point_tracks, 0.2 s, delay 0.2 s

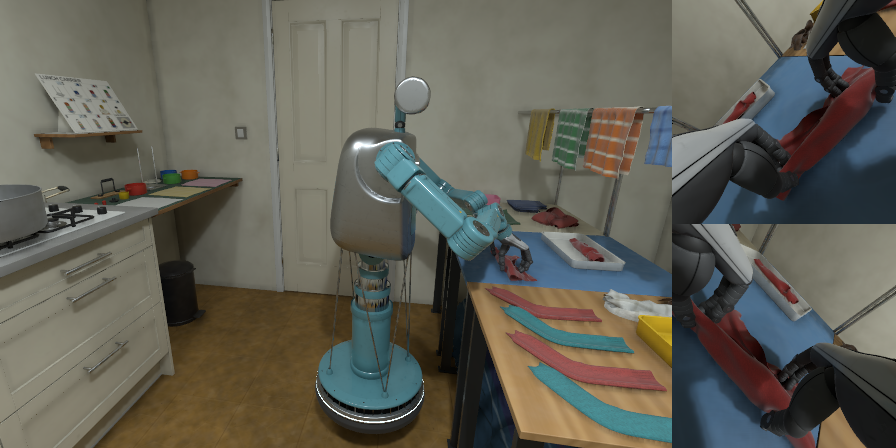R 622 154 1291, -1 96 29, 100 2 -4, 47, tips 15 15 125, 21 78 126, 4 75 126. L 634 112 1435, -2 96 29, -97 -8 21, 0, tips 15 -36 124, 22 -52 125, 4 -49 125. Base. Camera 1322, 0 -96 -29
0: (516.5, 234.5, 1.256)
1: (501.5, 266.4, 1.292)
2: (520.8, 267.0, 1.290)
3: (0.015, 0.015, 0.125)
4: (0.021, 0.078, 0.126)
5: (0.004, 0.075, 0.126)
10: (501.2, 222.2, 1.400)
11: (493.9, 251.2, 1.437)
12: (499.3, 251.7, 1.433)
13: (0.015, -0.036, 0.124)
14: (0.022, -0.052, 0.125)
15: (0.004, -0.049, 0.125)
base: (0.000, 0.000, 0.000)

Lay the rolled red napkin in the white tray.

0: (518.4, 234.2, 1.256)
1: (502.6, 266.1, 1.292)
2: (523.5, 266.7, 1.289)
3: (0.015, 0.012, 0.125)
4: (0.021, 0.080, 0.125)
5: (0.004, 0.080, 0.125)
10: (501.2, 222.3, 1.400)
11: (493.9, 251.3, 1.437)
12: (499.3, 251.8, 1.433)
13: (0.016, -0.050, 0.120)
14: (0.020, -0.042, 0.121)
15: (0.004, -0.044, 0.123)
